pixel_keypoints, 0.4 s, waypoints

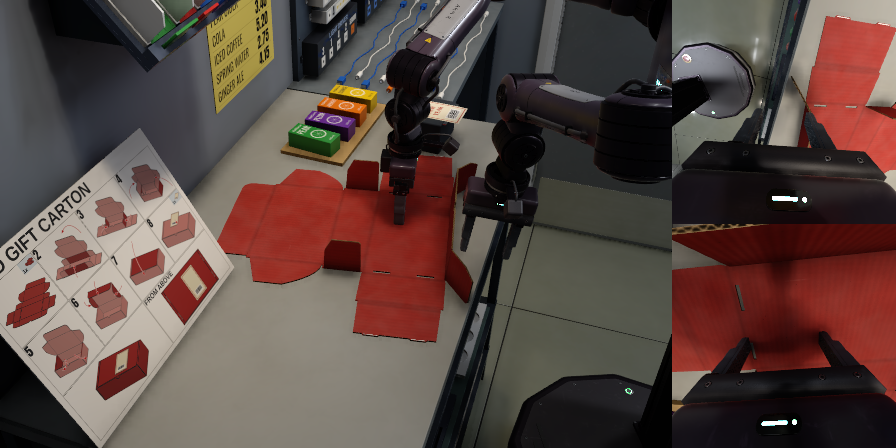R 132 -42 1520, 0 80 60, -16 59 -79, 99. L 252 38 1278, -11 78 61, -98 -19 6, 61. Base. Camera 891, -1 -80 -60

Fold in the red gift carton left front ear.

R569398506568448507562502504 L678494517637569515680582516 B500500500
